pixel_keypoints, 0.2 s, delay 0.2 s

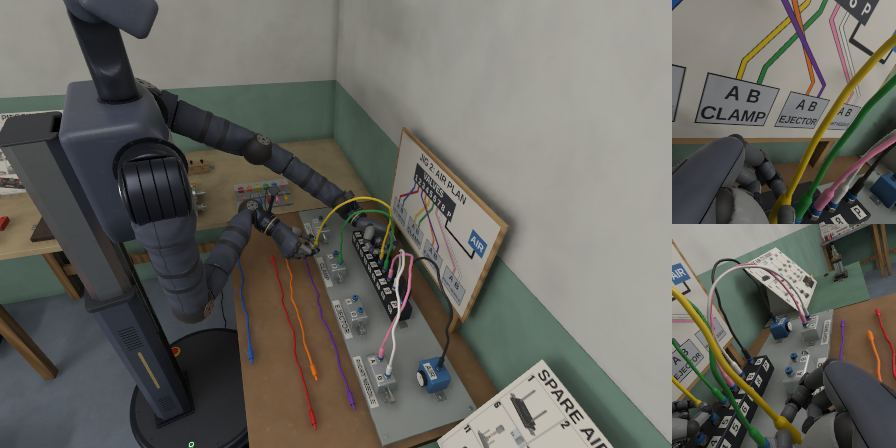R -52 67 1044, 83 26 50, 26 62 -74, 0, tips 17 36 106, 19 56 108, 7 44 63, -10 43 56, -22 42 51. L 142 95 1066, 10 92 -39, -100 9 -3, 0, tips 19 -35 106, 19 -55 108, 7 -45 62, -10 -43 56, -22 -42 51. Base. Camera 843, 4 -78 -63

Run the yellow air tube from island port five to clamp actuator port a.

R445518500t504519490i504481486m500500500r500500500l500500500 L539494501544550507547549507t502481490i505519486m500500500r500500500l500500500 B500500500
